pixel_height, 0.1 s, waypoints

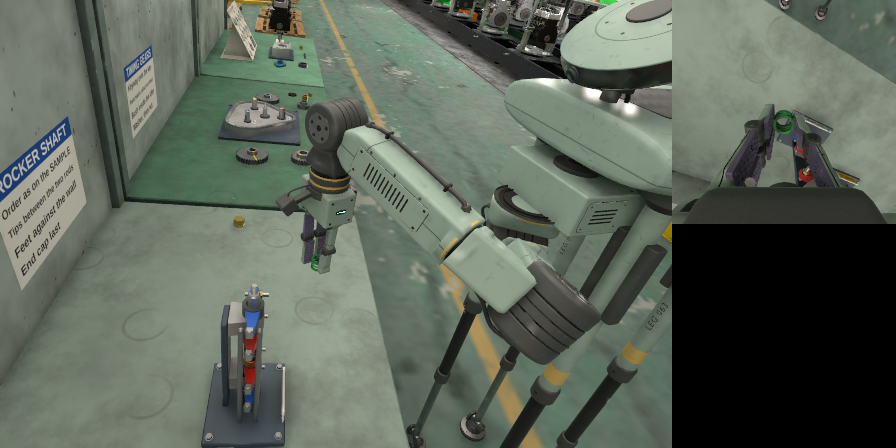R 32 466 595, 1 100 1, 53 1 -85, 24. Base. Camera 689, 7 55 83, 99 -13 0

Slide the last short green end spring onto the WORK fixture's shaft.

R307249259499506501476 B500500500
